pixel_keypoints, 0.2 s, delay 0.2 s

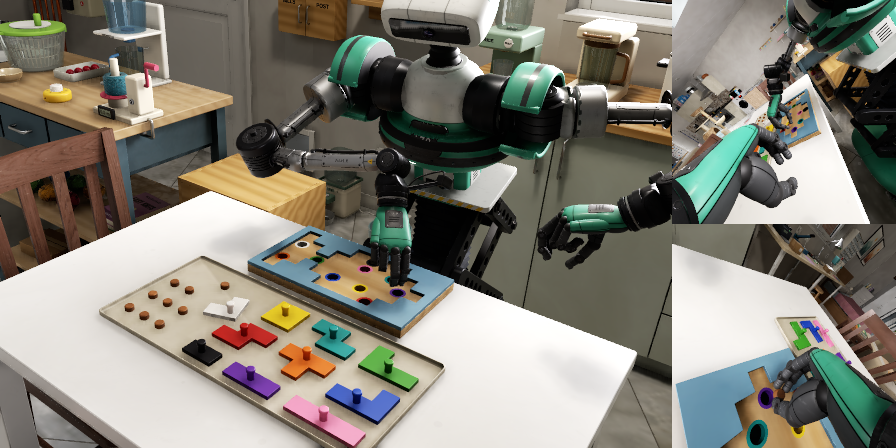R 119 104 1290, -3 89 46, -3 46 -89, 11, tips 15 32 124, 24 57 125, 7 60 125, -10 40 63, -21 39 57. L 397 57 1166, -29 80 53, 88 44 -18, 26, tips 15 -26 124, 23 -67 125, 6 -67 125, -10 -40 67, -21 -39 60. Base. Camera 737, 3 -89 -46

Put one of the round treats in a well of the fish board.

R567502504562577501563587505t500503499i500499500m500499499r500500500l500500500 L755464500734556500707537501t500500500i500500500m500500500r500500500l500500500 B500500500
